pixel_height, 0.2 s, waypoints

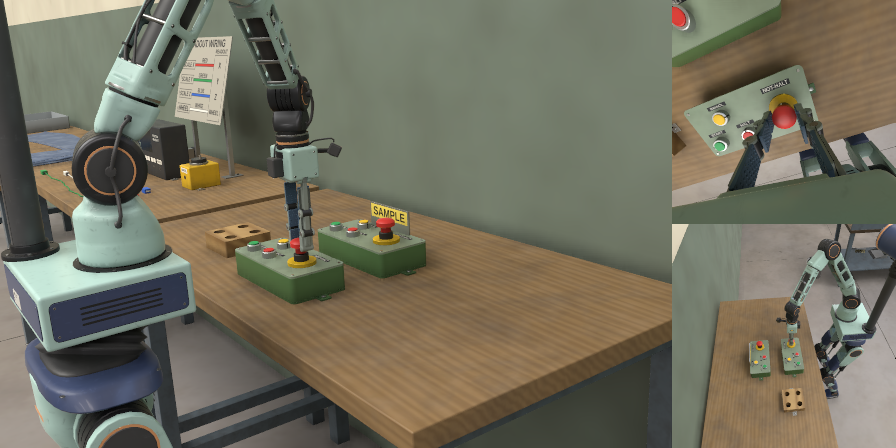R -97 411 1410, 0 100 -1, 46 -1 -89, 38. Base. Camera 522, -2 27 96, 100 7 0

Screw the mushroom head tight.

R300236111500553500494 B500500500
